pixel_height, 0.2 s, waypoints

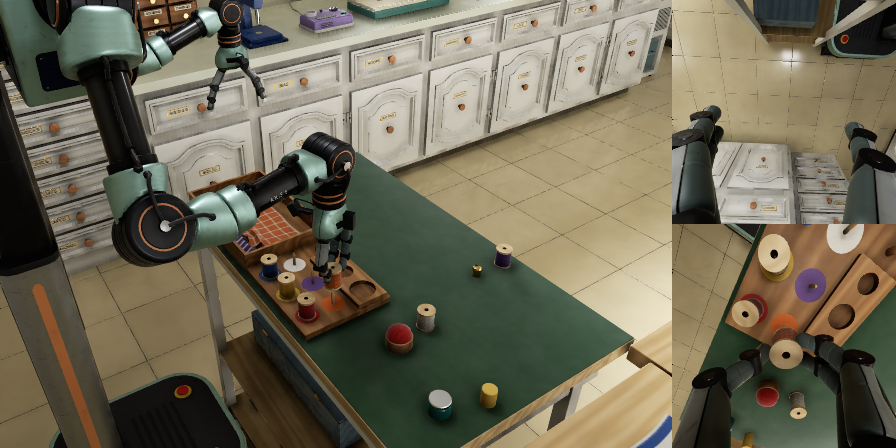R -24 724 927, 0 100 0, 39 0 92, 25, tips 0 -21 146, 12 20 146, -12 21 147. L -285 665 1606, 0 100 0, -84 0 -54, 126, tips 0 75 145, 12 -74 147, -12 -74 146. Base. Camera 827, -1 56 83, 100 2 0

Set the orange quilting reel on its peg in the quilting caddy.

R331269101500500500486t500511496i500492497m500492498 L235097162499500500500t500500500i500500500m500500500 B500500500
